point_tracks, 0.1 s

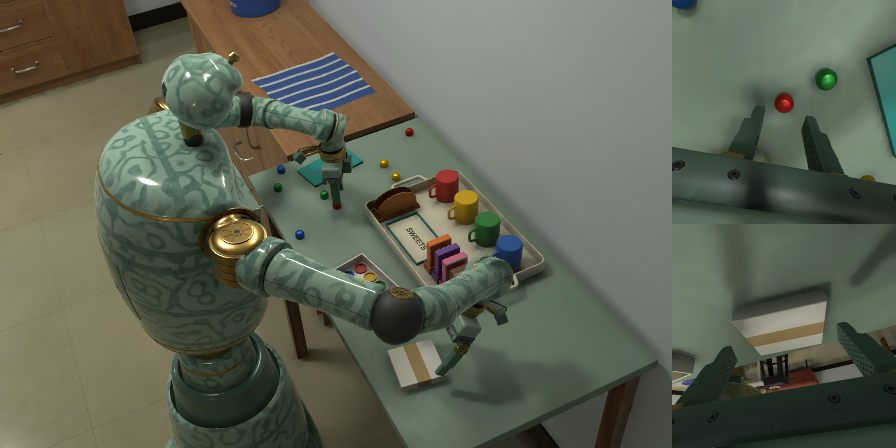R 198 256 1561, -47 74 48, 26 63 -73, 110. L 4 -82 1959, 10 73 68, 12 -68 72, 42. Base. Camera 2110, -10 -73 -67
0: (462.5, 306.6, 1.504)
1: (420.0, 323.8, 1.609)
2: (442.1, 371.0, 1.514)
10: (332.0, 155.0, 1.878)
11: (338.1, 184.0, 1.981)
12: (335.3, 199.4, 1.937)
base: (0.000, 0.000, 0.000)

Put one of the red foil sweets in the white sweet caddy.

0: (462.2, 307.4, 1.505)
1: (419.8, 324.5, 1.610)
2: (441.8, 371.7, 1.515)
10: (332.2, 155.9, 1.880)
11: (338.3, 184.7, 1.983)
12: (335.5, 200.2, 1.938)
